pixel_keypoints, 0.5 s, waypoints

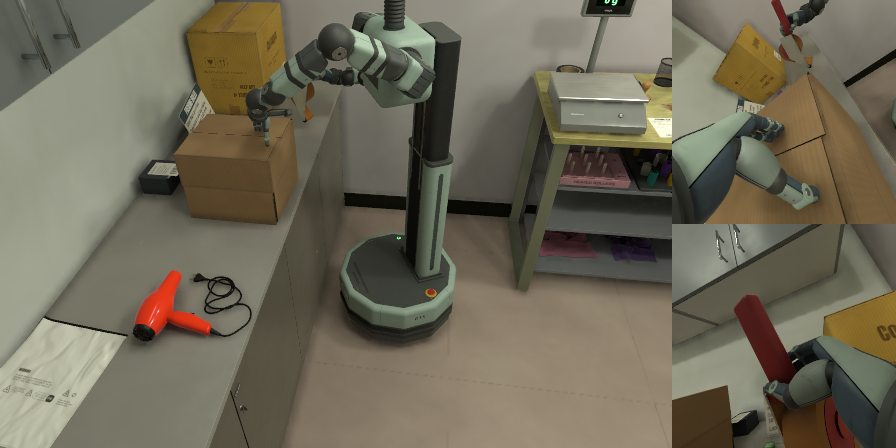R -112 -583 2025, -57 57 -59, -70 -71 -2, 15, tips 13 25 104, 18 55 105, 2 50 105, -11 47 101. L -228 -284 1642, 3 74 67, 24 65 -72, 81, tips 13 8 102, 18 -89 104, 3 -89 105, -10 -90 102. Base. Camera 1895, -4 -76 -64

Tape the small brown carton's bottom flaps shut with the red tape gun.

R461233460451256455446252454t503545470i499471486m503480489r501495498 L424319501431380501427356501t501499501i500500500m501500500r500500500 B500500500
